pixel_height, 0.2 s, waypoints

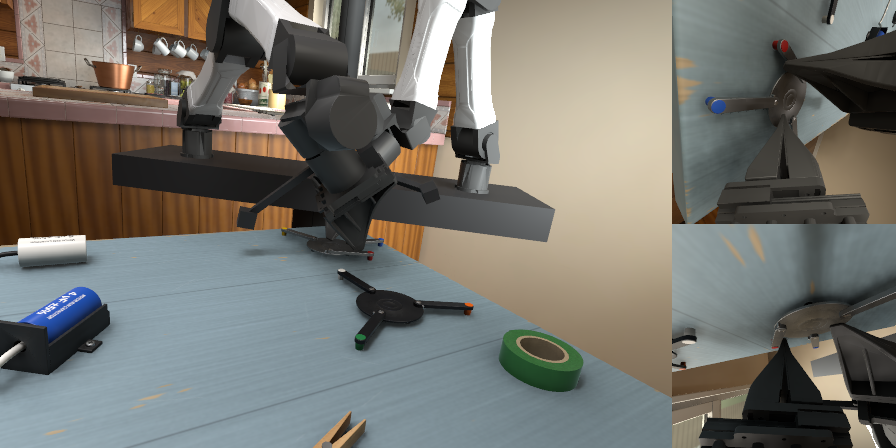R 47 179 544, 64 73 25, -15 -20 97, 0. L 15 180 592, -57 64 -52, -35 -76 -55, 0. Camera 196, 3 27 96, 99 -11 0

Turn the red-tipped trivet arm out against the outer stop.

R356245017499511501500 L333233016
